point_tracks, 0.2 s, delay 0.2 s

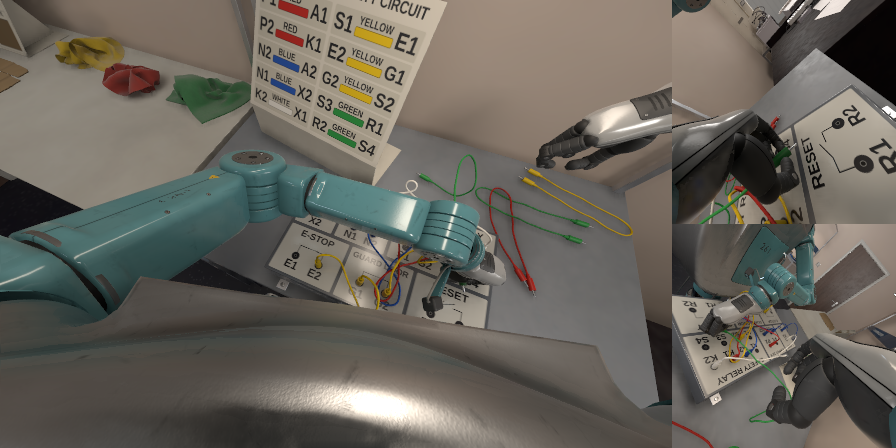R 360 -93 370, -5 34 94, -100 -4 -4, 12, tips 17 28 106, 18 66 107, 6 43 74. L 249 112 454, 4 39 92, -99 -10 8, 2, tips 18 -34 105, 19 -57 107, 6 -44 69. Base. Camera 1354, 0 -44 -90
0: (652.8, 106.5, 0.258)
1: (561.8, 167.2, 0.371)
2: (543.5, 166.2, 0.370)
3: (0.017, 0.028, 0.106)
4: (0.018, 0.066, 0.107)
5: (0.006, 0.043, 0.074)
10: (494.6, 265.6, 0.343)
11: (452.4, 277.6, 0.455)
12: (463.6, 278.9, 0.453)
13: (0.018, -0.034, 0.105)
14: (0.019, -0.057, 0.107)
15: (0.006, -0.044, 0.069)
base: (0.000, 0.000, 0.000)

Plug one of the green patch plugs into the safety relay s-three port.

0: (636.6, 95.0, 0.254)
1: (550.0, 167.9, 0.361)
2: (531.2, 165.4, 0.360)
3: (0.017, 0.027, 0.106)
4: (0.017, 0.065, 0.107)
10: (490.9, 262.6, 0.318)
11: (455.1, 265.5, 0.435)
12: (466.2, 268.6, 0.430)
13: (0.019, -0.040, 0.103)
14: (0.020, -0.051, 0.105)
15: (0.006, -0.044, 0.066)
